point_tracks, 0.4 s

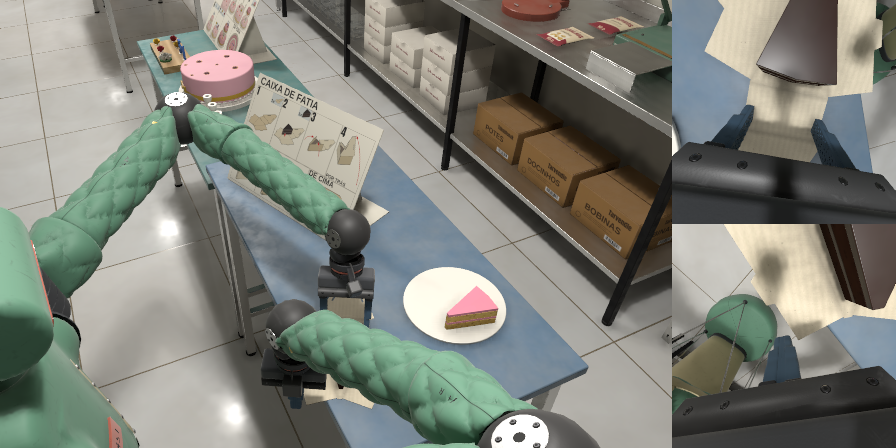R -73 325 1082, -2 76 64, 100 6 -4, 0. L 20 203 1221, -1 90 43, -100 -4 6, 76. Camera 960, 0 -76 -65
0: (293.6, 359.4, 1.004)
1: (289.9, 399.2, 1.082)
2: (300.7, 400.0, 1.081)
10: (345.7, 270.8, 1.169)
11: (321.4, 319.6, 1.224)
12: (367.7, 322.2, 1.218)

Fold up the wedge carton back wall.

0: (300.6, 360.0, 1.006)
1: (296.2, 399.7, 1.084)
2: (307.1, 400.5, 1.083)
10: (345.4, 272.0, 1.171)
11: (321.3, 320.8, 1.225)
12: (367.4, 323.2, 1.220)
